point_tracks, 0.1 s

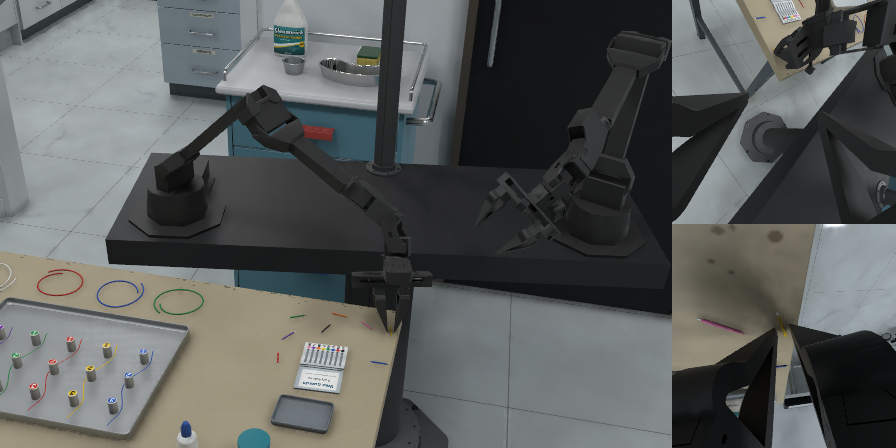R 105 194 1481, 0 100 10, 100 -1 6, 13. L 292 24 1473, -72 65 23, -49 -72 49, 66. Camera 953, 3 -85 -52
0: (390.5, 262.6, 1.469)
1: (381.5, 325.2, 1.480)
2: (398.6, 325.0, 1.482)
10: (539.5, 193.8, 1.444)
11: (476.6, 219.4, 1.494)
12: (503.3, 252.6, 1.452)

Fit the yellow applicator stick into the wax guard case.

0: (390.5, 262.6, 1.469)
1: (383.7, 325.2, 1.480)
2: (396.3, 325.0, 1.482)
10: (539.5, 193.9, 1.444)
11: (476.5, 219.4, 1.493)
12: (503.3, 252.6, 1.451)
